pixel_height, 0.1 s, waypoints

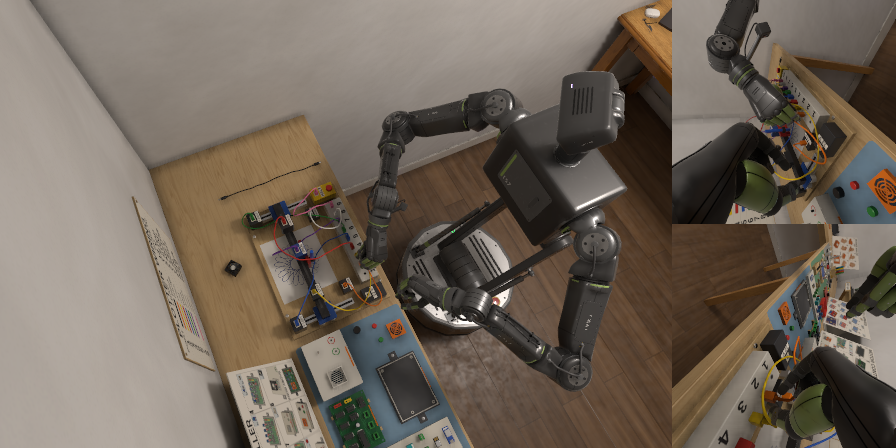R 121 1347 437, -55 81 -20, 41 5 -91, 7, tips 16 31 124, 15 62 125, 7 43 74, -10 40 66, -22 39 60. L 222 1258 295, -61 75 -27, 41 0 -91, 7, tips 15 -31 124, 15 -62 125, 7 -44 75, -10 -40 66, -22 -39 59. Base. Camera 1424, 3 92 38, 100 -3 0

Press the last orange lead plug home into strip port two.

R361260077500500500498t498503500i500498500m500500499r500500500l501500499 L401299165501500499501t500501500i500500500m500500499r500500500l501500498 B500500500
